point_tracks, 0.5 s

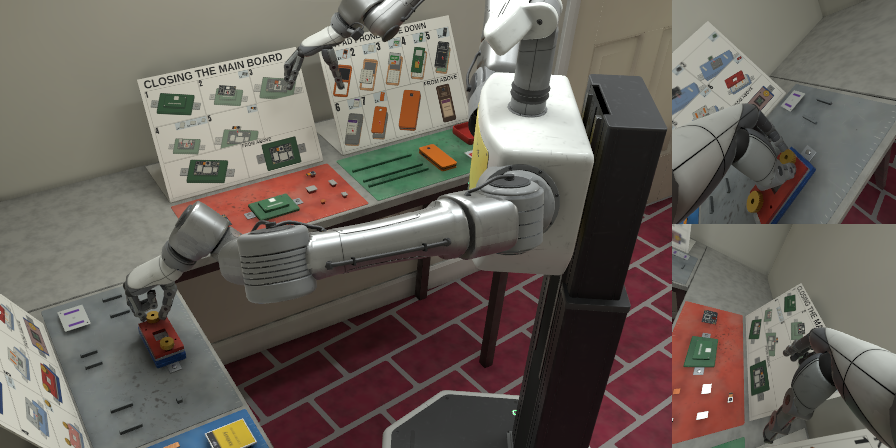R -50 -337 1947, -1 82 58, -100 -6 7, 104, tips 9 -10 133, 25 112 135, 7 113 135, -11 113 131. L -352 173 1553, -1 82 57, 99 -8 12, 8, tips 16 -34 133, 16 -69 134, 7 -47 70, -11 -45 62. Base. Camera 1096, 1 -81 -58
0: (314.2, 36.3, 1.877)
1: (340.0, 84.8, 1.942)
2: (289.0, 82.3, 1.951)
3: (0.009, -0.010, 0.133)
4: (0.025, 0.112, 0.135)
5: (0.007, 0.113, 0.135)
6: (-0.011, 0.113, 0.131)
10: (144.0, 263.6, 1.485)
11: (159.4, 312.4, 1.555)
12: (144.6, 313.7, 1.551)
13: (0.016, -0.034, 0.133)
14: (0.016, -0.069, 0.134)
15: (0.007, -0.047, 0.070)
16: (-0.011, -0.045, 0.062)
base: (0.000, 0.000, 0.000)

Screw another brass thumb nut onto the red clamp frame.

0: (314.0, 36.4, 1.877)
1: (339.9, 84.8, 1.942)
2: (288.9, 82.4, 1.951)
10: (143.7, 264.3, 1.484)
11: (156.6, 314.0, 1.552)
12: (146.8, 312.6, 1.555)
13: (0.016, -0.033, 0.133)
15: (0.007, -0.048, 0.070)
16: (-0.011, -0.046, 0.062)
